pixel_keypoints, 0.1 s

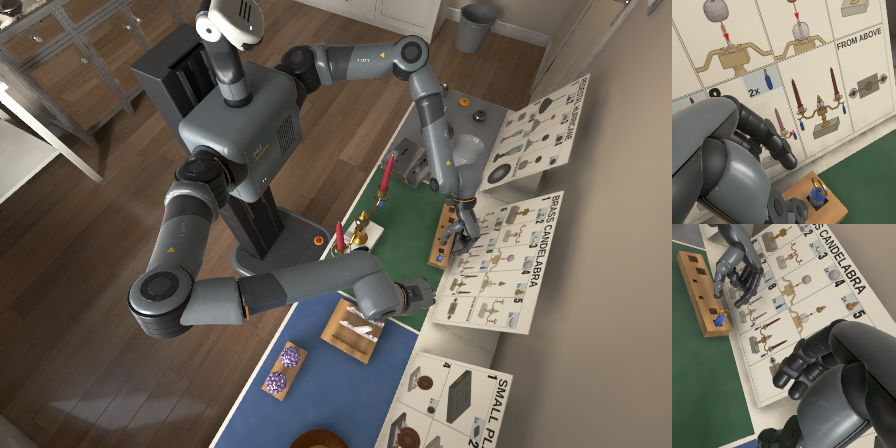R 171 180 774, 0 45 89, 96 -26 13, 38, tips 17 20 123, 26 74 125, 6 74 125, -13 40 66. L 356 70 987, -39 66 64, -77 -61 16, 14, tips 17 -25 124, 25 -68 125, 6 -44 74, -13 -40 66. Base. Camera 996, 0 -45 -89

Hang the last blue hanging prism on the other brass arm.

R580588500t500500500i500500500m500500500r500500500 L639494501610529500616536502t500500500i500500500m500500500r500500499
